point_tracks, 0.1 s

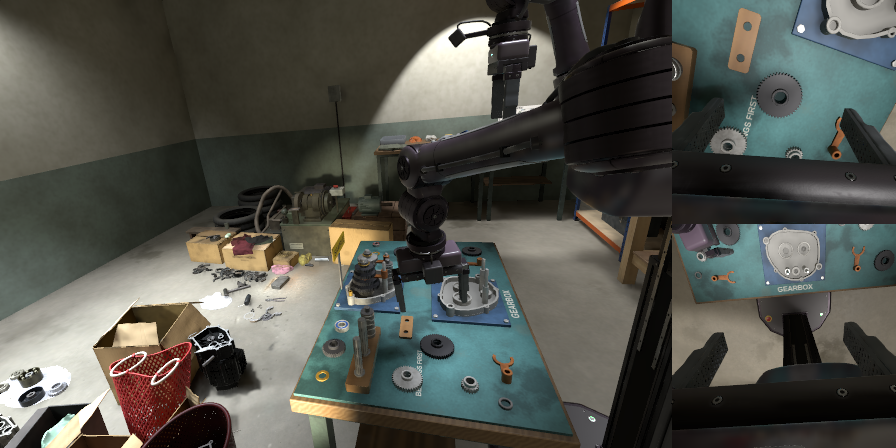R 320 -210 638, 10 93 35, 25 -37 89, 110. L 193 153 666, 21 86 46, 98 -18 -11, 110. Base. Camera 508, -10 -93 -35
0: (506.4, 43.7, 0.596)
1: (508.7, 116.4, 0.580)
2: (495.3, 111.4, 0.697)
10: (426.1, 249.6, 0.611)
11: (464.4, 293.9, 0.659)
12: (399.0, 304.1, 0.673)
base: (0.000, 0.000, 0.000)

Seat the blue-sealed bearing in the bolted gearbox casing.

0: (506.8, 43.9, 0.596)
1: (509.1, 116.6, 0.580)
2: (495.6, 111.5, 0.696)
10: (425.3, 245.9, 0.617)
11: (462.0, 296.2, 0.655)
12: (395.4, 300.5, 0.675)
